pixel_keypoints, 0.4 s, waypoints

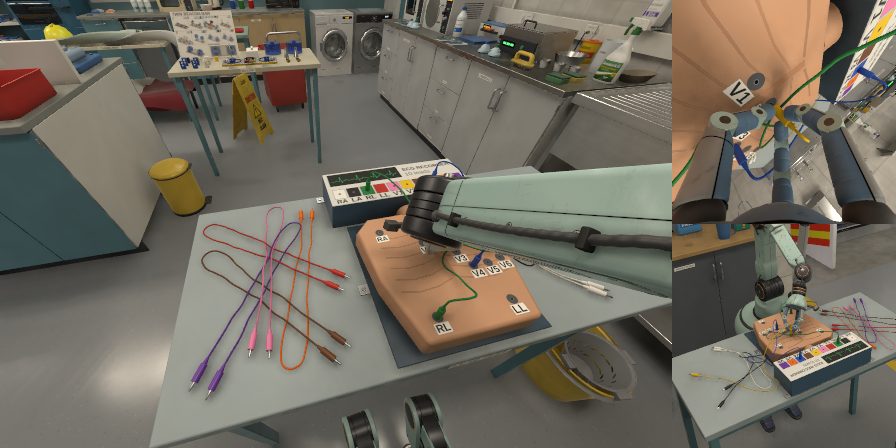R 232 13 531, 43 11 90, 47 -87 -12, 12, tips 0 -20 147, 11 2 146, -11 2 146. Base. Head -13 46. Camera 484, 0 -70 -72

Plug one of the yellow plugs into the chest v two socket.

R604502508604517505609504508t500500500i482497491m517497491 B500500500 E500500
